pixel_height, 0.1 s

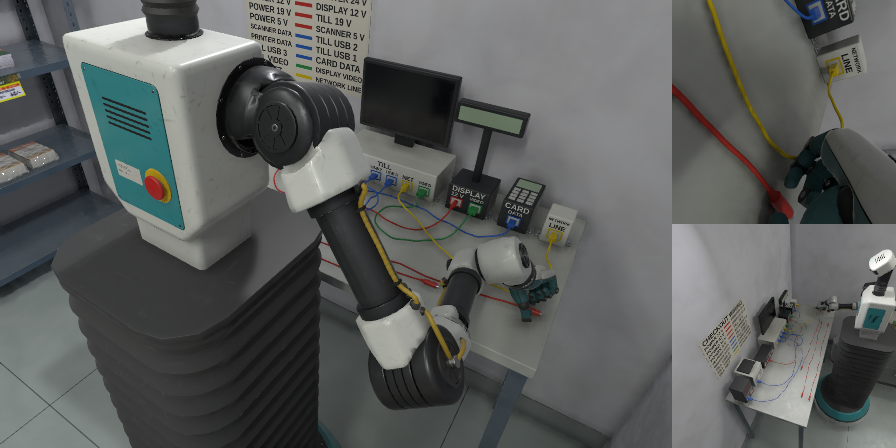R 427 690 658, 40 88 -24, 50 0 87, 12, tips 18 28 107, 18 66 108, 6 43 74, -10 40 66, -22 39 60. Base. Camera 695, 2 59 81, 100 -3 0

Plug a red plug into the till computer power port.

R532313000500500500493t499505500i500495500m500500500r500500500l500500500 B500500500
